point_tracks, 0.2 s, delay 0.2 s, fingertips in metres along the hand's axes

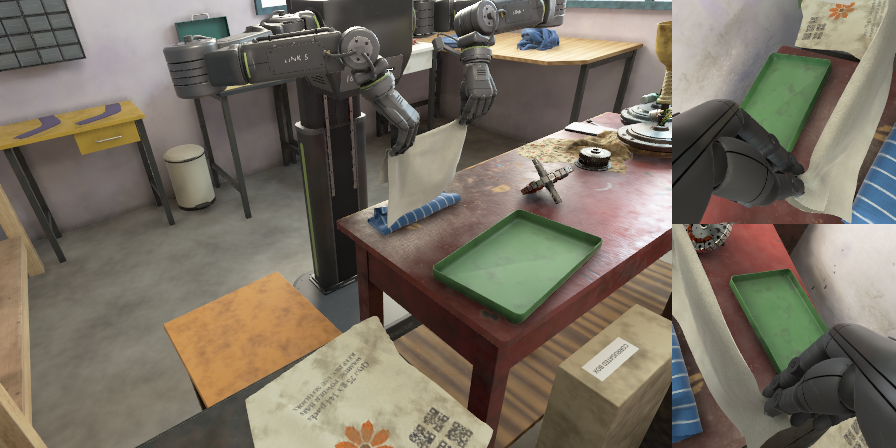R 119 -152 843, -8 74 67, 93 30 -22, 0, tips 13 35 106, 20 42 106, 4 43 107, -10 38 102, -24 40 91. L 285 -233 950, -8 74 67, -16 -67 72, 0, tips 12 -32 105, 18 -42 105, 3 -41 105, -10 -38 102, -23 -39 92. Base. Camera 1305, -7 -85 -52
0: (407.1, 88.0, 0.763)
1: (390.5, 144.4, 0.845)
2: (400.2, 147.1, 0.841)
3 thumb: (0.013, 0.035, 0.106)
4 index: (0.020, 0.042, 0.106)
5 middle: (0.004, 0.043, 0.107)
6 ring: (-0.010, 0.038, 0.102)
7 little: (-0.024, 0.040, 0.091)
10: (479.8, 65.2, 0.869)
11: (461.5, 116.1, 0.957)
12: (464.9, 120.6, 0.943)
13 thumb: (0.012, -0.032, 0.105)
14 index: (0.018, -0.042, 0.105)
15 middle: (0.003, -0.041, 0.105)
16 ring: (-0.010, -0.038, 0.102)
17 little: (-0.023, -0.039, 0.092)
base: (0.000, 0.000, 0.000)

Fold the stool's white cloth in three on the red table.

0: (407.4, 87.9, 0.763)
1: (390.6, 144.4, 0.845)
2: (400.5, 147.0, 0.841)
3 thumb: (0.014, 0.053, 0.100)
4 index: (0.017, 0.033, 0.102)
5 middle: (0.004, 0.036, 0.104)
10: (480.1, 65.2, 0.870)
11: (461.6, 116.1, 0.957)
12: (465.0, 120.6, 0.943)
13 thumb: (0.013, -0.049, 0.100)
14 index: (0.017, -0.033, 0.102)
15 middle: (0.003, -0.037, 0.103)
